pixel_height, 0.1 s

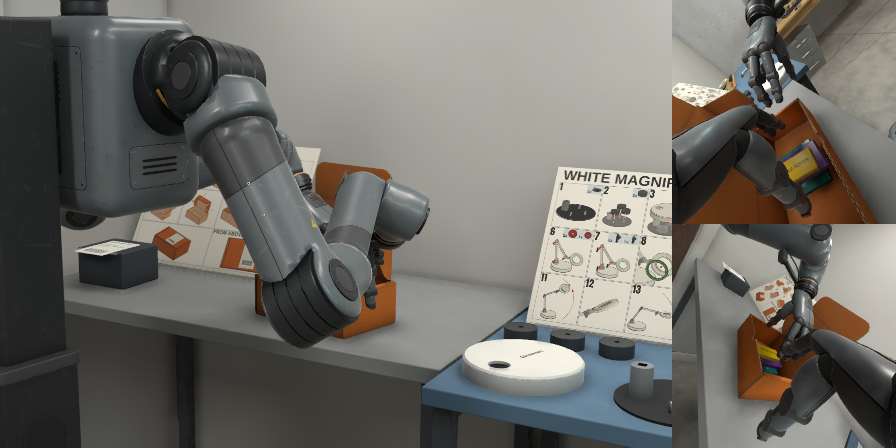R 40 386 1530, -5 93 37, -30 -37 88, 96, tips 17 -13 122, 29 103 124, 6 108 124, -13 40 67. L -31 398 1663, 2 100 4, -80 -1 61, 96, tips 17 13 122, 29 -106 123, 6 -107 125, -13 -40 67. Base. Camera 494, 0 19 98, 100 -1 0

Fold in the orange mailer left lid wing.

R344271108491483484500t500500500i500504498m500500500r500500500 L291253113493491495500t500500500i500500500m500500500r500500500 B500500500
